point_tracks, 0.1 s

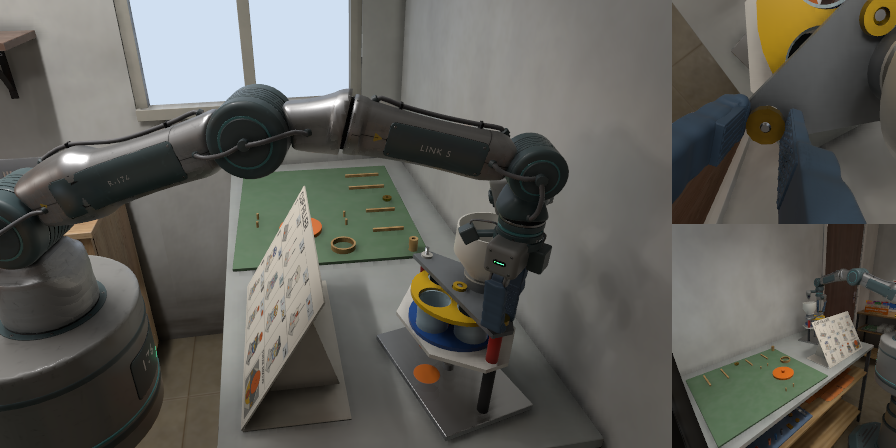R 265 140 790, 1 87 49, 64 -38 67, 29. Base. Camera 733, -1 -87 -49
0: (515.2, 247.1, 0.731)
1: (495.9, 319.4, 0.774)
2: (508.8, 304.1, 0.806)
base: (0.000, 0.000, 0.000)

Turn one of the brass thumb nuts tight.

0: (518.8, 249.4, 0.727)
1: (495.2, 318.2, 0.777)
2: (517.1, 310.5, 0.793)
